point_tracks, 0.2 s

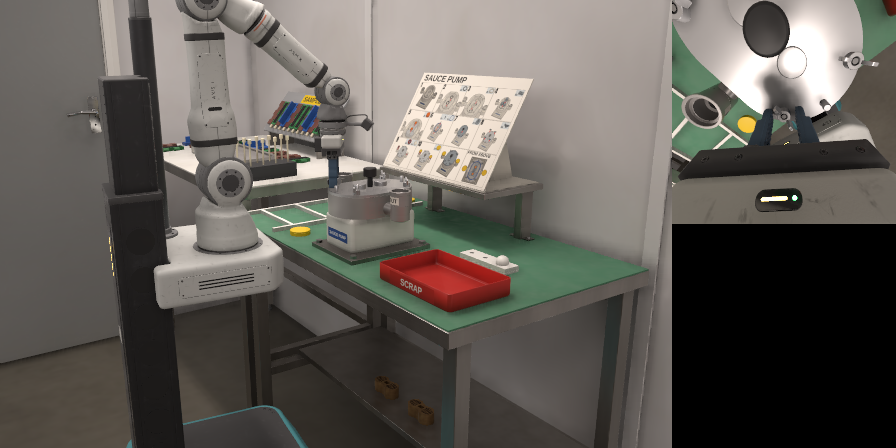R -5 -106 1693, 2 96 27, -9 27 -96, 30. Base. Camera 529, -2 -96 -27
0: (332.0, 132.8, 1.661)
1: (333.9, 178.5, 1.717)
2: (332.1, 182.7, 1.669)
base: (0.000, 0.000, 0.000)

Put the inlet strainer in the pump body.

0: (332.0, 132.8, 1.661)
1: (333.9, 178.6, 1.717)
2: (332.1, 182.7, 1.669)
